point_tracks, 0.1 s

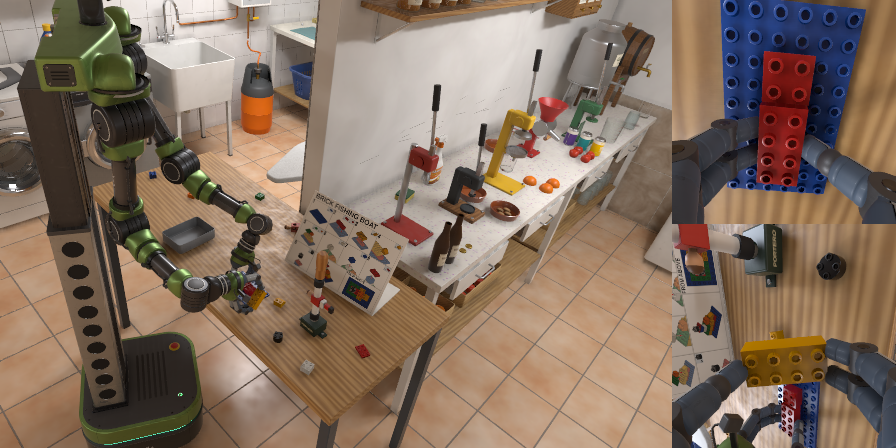R -257 229 1555, 42 41 81, -54 83 -14, 57, tips 0 -36 145, 12 38 146, -12 38 146. L -337 205 1775, -13 81 58, -70 34 -63, 25, tips 0 19 143, 12 -23 146, -12 -23 146. Base. Camera 1259, 12 -81 -58
0: (230.5, 283.8, 1.459)
1: (260.1, 285.5, 1.561)
2: (246.3, 306.2, 1.550)
3: (0.000, -0.036, 0.145)
4: (0.012, 0.038, 0.146)
5: (-0.012, 0.038, 0.146)
10: (241.6, 254.6, 1.705)
11: (235.9, 282.9, 1.761)
12: (246.2, 277.7, 1.789)
13: (0.000, 0.019, 0.143)
14: (0.012, -0.023, 0.146)
15: (-0.012, -0.023, 0.146)
base: (0.000, 0.000, 0.000)

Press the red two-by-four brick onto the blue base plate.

0: (230.5, 283.8, 1.459)
1: (258.7, 287.5, 1.560)
2: (247.5, 304.3, 1.551)
3: (0.000, -0.002, 0.133)
4: (0.012, 0.007, 0.138)
5: (-0.012, 0.007, 0.139)
10: (241.4, 257.9, 1.714)
11: (237.5, 285.1, 1.774)
12: (244.3, 281.6, 1.793)
13: (0.000, -0.010, 0.129)
14: (0.012, 0.002, 0.136)
15: (-0.012, 0.002, 0.136)
